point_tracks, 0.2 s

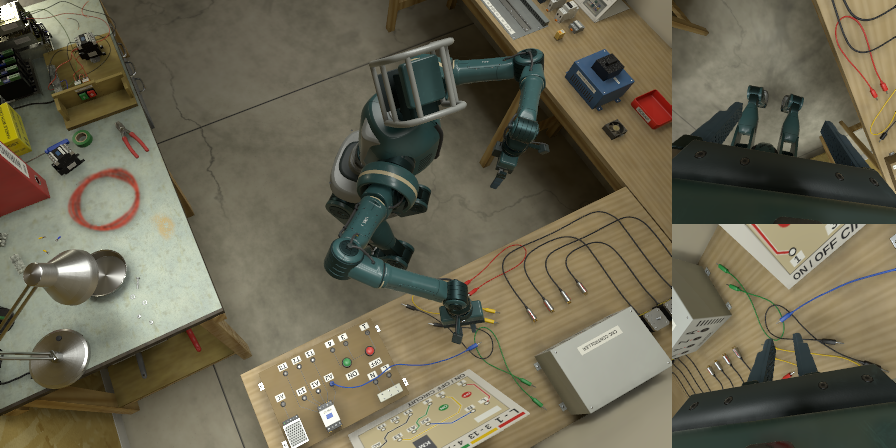R 374 300 1369, 34 57 75, -94 21 27, 26. L 502 -169 1475, -1 40 92, -34 86 -38, 110. Base. Camera 1532, 1 -40 -92
0: (459.5, 309.5, 1.279)
1: (473.8, 326.7, 1.363)
2: (457.5, 329.1, 1.375)
10: (511.3, 147.1, 1.365)
11: (493.2, 185.7, 1.450)
12: (502.1, 151.1, 1.499)
base: (0.000, 0.000, 0.000)

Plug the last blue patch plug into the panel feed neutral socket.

0: (458.5, 317.7, 1.287)
1: (475.2, 331.6, 1.370)
2: (459.0, 331.0, 1.390)
10: (511.4, 147.1, 1.365)
11: (493.2, 185.7, 1.451)
12: (502.2, 151.2, 1.499)
